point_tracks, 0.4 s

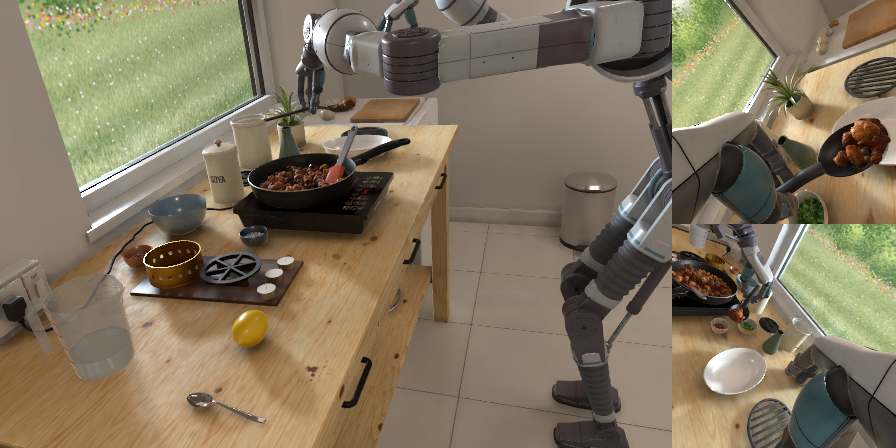R 220 -615 1818, 10 90 43, -95 21 -21, 119, tips 21 -14 152, 30 130 154, 6 130 155. L -77 -355 1590, -4 92 39, 43 37 -82, 13, tips 22 -39 153, 30 -71 155, 7 -72 155. Base. Camera 1461, -10 -90 -43
0: (397.0, 7.2, 1.766)
1: (417.5, 41.7, 1.833)
2: (380.0, 47.5, 1.803)
3: (0.021, -0.014, 0.152)
4: (0.030, 0.130, 0.154)
5: (0.006, 0.130, 0.155)
10: (310.3, 63.9, 1.543)
11: (311.5, 106.3, 1.576)
12: (307.2, 104.3, 1.603)
13: (0.022, -0.039, 0.153)
14: (0.030, -0.071, 0.155)
15: (0.007, -0.072, 0.155)
base: (0.000, 0.000, 0.000)

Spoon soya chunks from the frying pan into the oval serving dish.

0: (397.1, 7.1, 1.766)
1: (417.5, 41.6, 1.833)
2: (380.0, 47.3, 1.803)
10: (320.1, 81.0, 1.630)
11: (319.9, 120.4, 1.667)
12: (317.0, 119.2, 1.683)
13: (0.026, -0.056, 0.148)
14: (0.029, -0.058, 0.150)
15: (0.007, -0.070, 0.153)
